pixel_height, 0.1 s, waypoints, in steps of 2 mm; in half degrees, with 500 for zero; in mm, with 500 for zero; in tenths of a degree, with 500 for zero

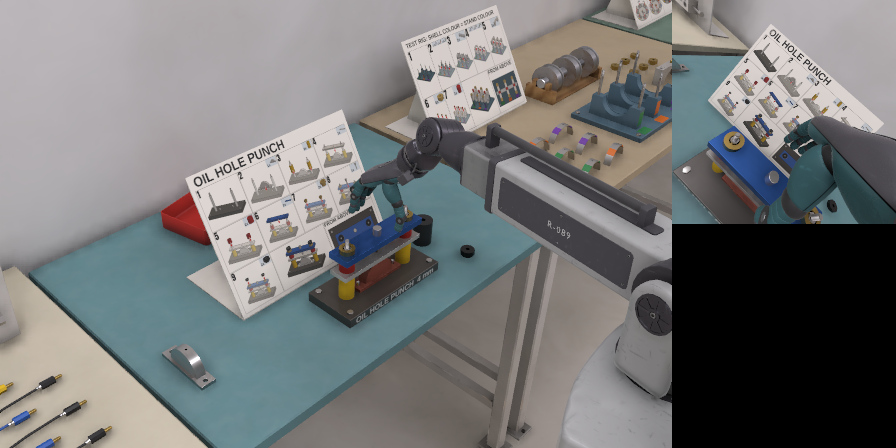R 80 862 1281, -4 100 -5, -81 -1 58, 90, tips 15 -5 122, 21 100 120, 4 100 123, -13 100 120, -28 96 101. Base. Camera 1858, 0 57 82, 100 0 0

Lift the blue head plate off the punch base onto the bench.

R374226486500501500483t500510500i500491502m500489500r500490500l500492503 B500500500
